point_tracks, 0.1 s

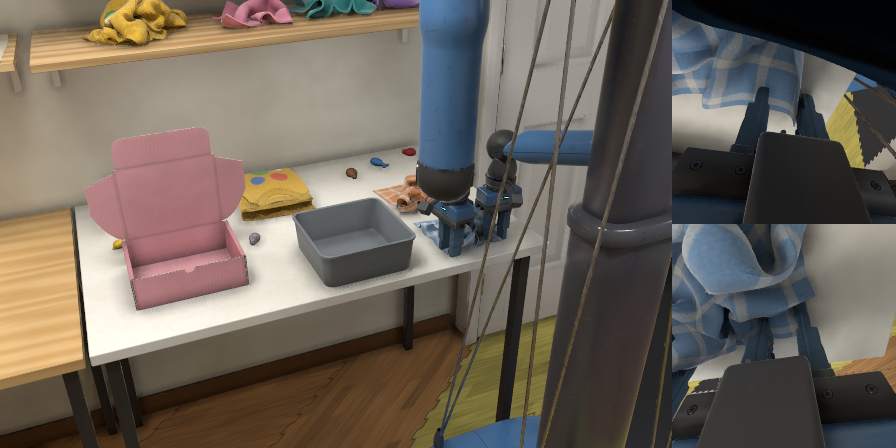R 378 24 1584, 3 88 48, 93 -20 31, 27. L 263 54 1536, 3 88 48, 45 42 -79, 30. Base. Camera 1584, -3 -88 -48
0: (498.6, 187.4, 1.526)
1: (485.5, 234.9, 1.577)
2: (502.3, 230.9, 1.591)
10: (452.3, 199.8, 1.479)
11: (455.6, 251.2, 1.517)
12: (442.9, 241.4, 1.556)
base: (0.000, 0.000, 0.000)

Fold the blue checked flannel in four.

0: (498.4, 187.9, 1.527)
1: (486.0, 235.2, 1.578)
2: (501.7, 231.5, 1.591)
10: (452.0, 200.7, 1.480)
11: (455.4, 252.1, 1.517)
12: (442.8, 242.5, 1.557)
